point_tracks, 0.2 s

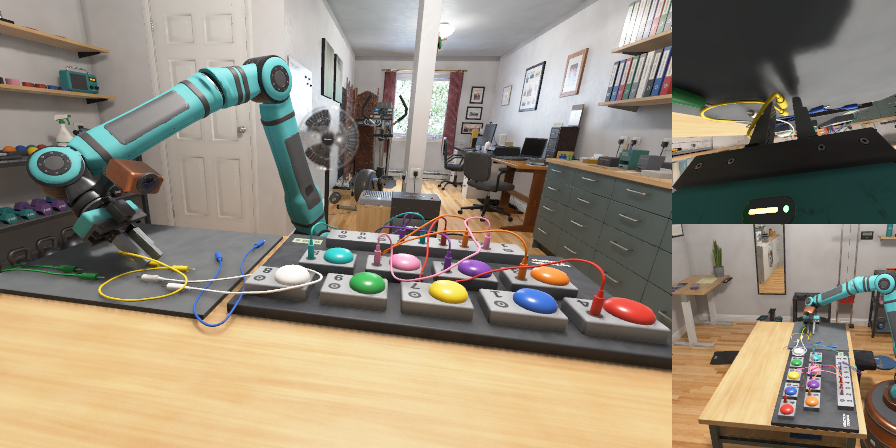R -368 65 638, 69 72 10, 16 -28 95, 25. Base. Camera 289, 3 -96 -29
0: (101.6, 211.9, 0.626)
1: (139.7, 260.3, 0.617)
2: (155.7, 251.7, 0.659)
base: (0.000, 0.000, 0.000)

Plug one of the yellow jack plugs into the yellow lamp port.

0: (101.9, 213.4, 0.627)
1: (139.9, 261.8, 0.618)
2: (155.9, 253.1, 0.660)
